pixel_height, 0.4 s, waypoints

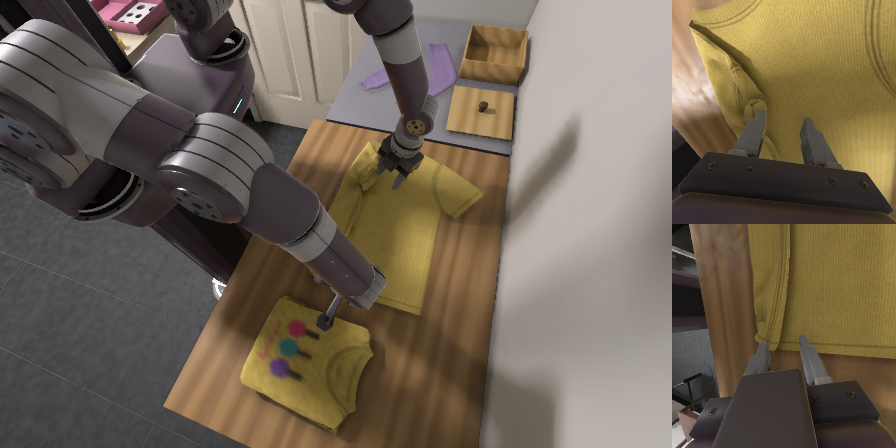R -54 664 241, -27 88 40, 91 36 -19, 42. L 95 667 506, -19 98 7, 66 18 -73, 49. Base. Camera 728, -6 87 48, 100 7 0

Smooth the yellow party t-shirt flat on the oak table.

R331267096492508477500 L396168110493484476500 B500500500
